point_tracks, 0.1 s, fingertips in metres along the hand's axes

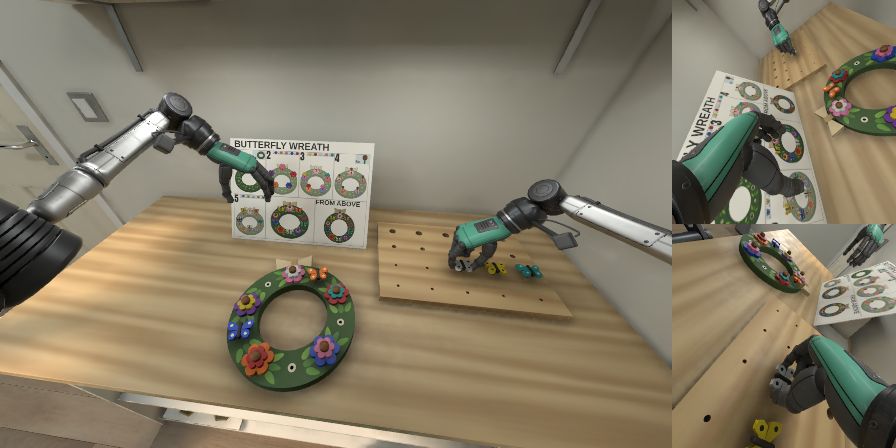R 318 104 561, 1 79 62, -99 -7 10, 18, tips 15 23 124, 16 69 125, 6 43 69, -10 40 61, -21 39 55. L -221 -68 568, 1 77 63, -100 6 -7, 78, tips 15 0 124, 21 -93 125, 4 -93 125, -12 -93 122, -27 -91 108. Base. Head 3 32. Camera 481, -1 -78 -63
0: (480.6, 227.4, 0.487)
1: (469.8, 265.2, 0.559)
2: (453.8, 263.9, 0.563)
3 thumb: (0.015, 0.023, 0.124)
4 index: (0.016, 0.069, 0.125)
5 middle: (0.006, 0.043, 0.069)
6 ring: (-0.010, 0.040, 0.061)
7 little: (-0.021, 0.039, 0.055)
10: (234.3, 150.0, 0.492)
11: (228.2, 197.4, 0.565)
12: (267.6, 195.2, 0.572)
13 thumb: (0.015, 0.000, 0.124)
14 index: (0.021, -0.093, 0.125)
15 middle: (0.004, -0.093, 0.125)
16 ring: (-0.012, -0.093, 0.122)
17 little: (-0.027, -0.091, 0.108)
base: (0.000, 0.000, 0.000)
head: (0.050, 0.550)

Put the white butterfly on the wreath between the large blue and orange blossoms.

0: (480.9, 226.6, 0.486)
1: (467.0, 264.3, 0.559)
2: (457.1, 263.5, 0.561)
3 thumb: (0.017, 0.038, 0.120)
4 index: (0.017, 0.054, 0.121)
5 middle: (0.006, 0.043, 0.067)
6 ring: (-0.010, 0.040, 0.059)
7 little: (-0.021, 0.039, 0.053)
10: (234.2, 150.0, 0.492)
11: (228.1, 197.4, 0.565)
12: (267.6, 195.3, 0.572)
17 little: (-0.027, -0.095, 0.107)
